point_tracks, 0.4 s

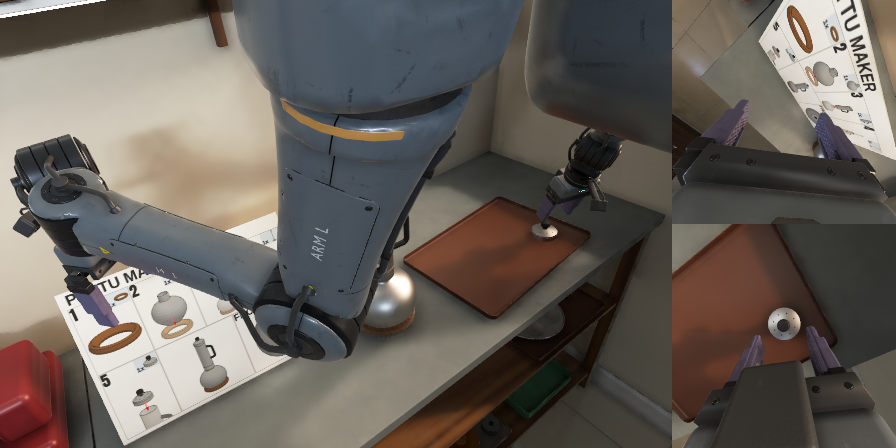R 554 -32 1020, 1 58 81, 95 -25 16, 62. L -309 101 605, 10 79 60, 25 -60 76, 94. Base. Camera 712, -12 -81 -57
0: (576.5, 178.2, 0.922)
1: (540.0, 214.2, 1.013)
2: (568.0, 206.2, 1.027)
10: (92.1, 227.2, 0.533)
11: (151.2, 264.2, 0.648)
12: (102.9, 320.1, 0.562)
base: (0.000, 0.000, 0.000)

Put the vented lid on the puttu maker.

0: (570.0, 187.3, 0.948)
1: (538.3, 220.6, 1.040)
2: (559.1, 214.6, 1.050)
10: (92.0, 227.2, 0.533)
11: (151.2, 264.2, 0.648)
12: (102.8, 320.1, 0.562)
